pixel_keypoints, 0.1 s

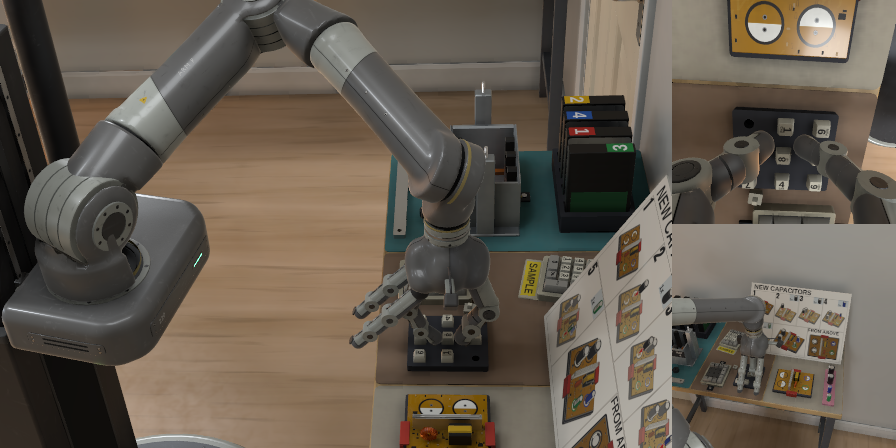R 158 152 1578, 7 79 61, -99 1 10, 16, tips 0 -21 176, 30 125 157, 0 19 178, -30 124 157. Camera 1180, -7 -78 -63

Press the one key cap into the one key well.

R608571502623666503595666503t500500500i500500500m500499500r500500500
